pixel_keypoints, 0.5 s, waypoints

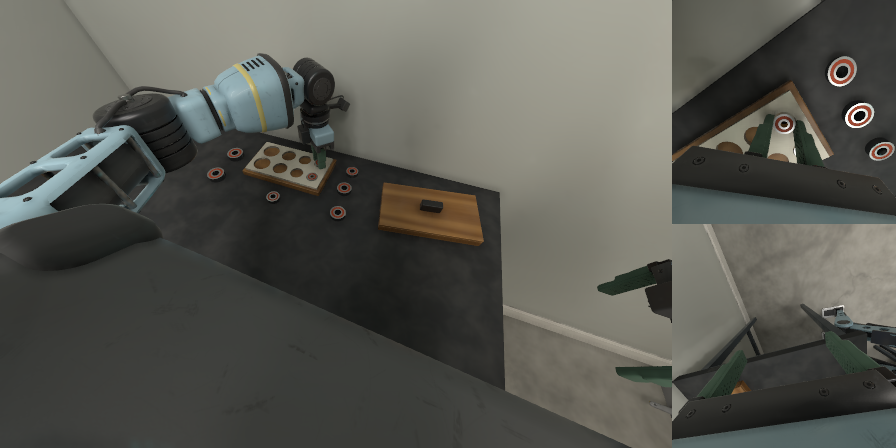R 407 147 319, 0 55 83, -39 77 -51, 110. L -48 -182 641, 0 54 84, 42 77 -49, 29. Base. Head 23 57. Camera 1257, 0 -54 -84

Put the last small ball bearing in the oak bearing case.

R887621499 L479347503487415496478394508 B500500500
